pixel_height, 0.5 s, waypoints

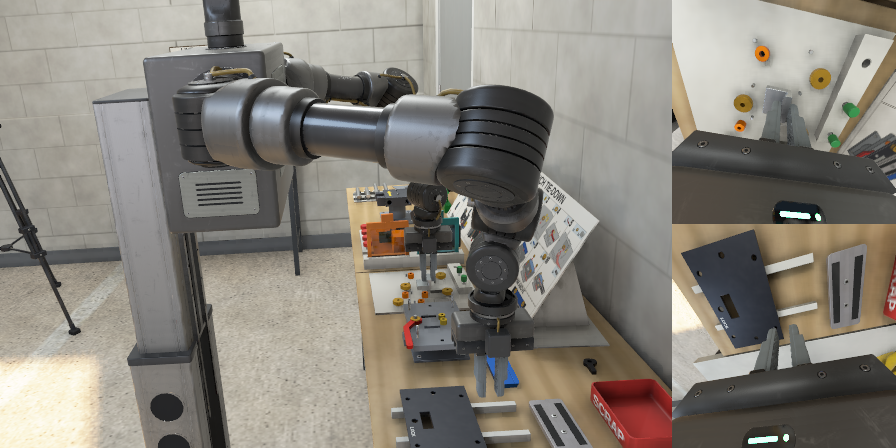R 203 542 793, 0 100 0, 100 0 1, 16. L 191 606 1365, 0 100 0, 100 0 -4, 10. Base. Camera 637, -2 32 95, 100 6 0

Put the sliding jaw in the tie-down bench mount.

R489386095 L427270056500536500490 B500500500
